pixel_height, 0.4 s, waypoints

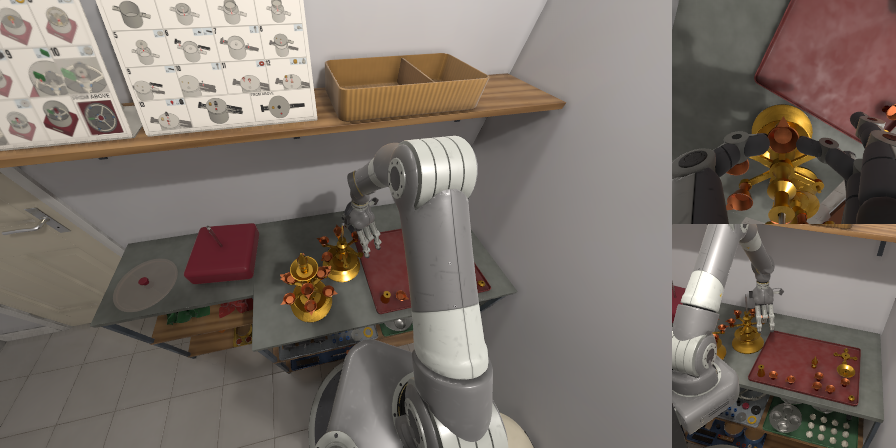R 85 748 557, 1 100 -1, 63 -1 -78, 32, tips 0 -30 158, 30 95 176, 0 25 160, -30 94 176. Base. Head 18 50. Camera 908, 0 77 64, 100 0 0

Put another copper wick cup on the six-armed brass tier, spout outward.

R355233164500500500515t500493500i500515492m500509500r500516492 B500500500
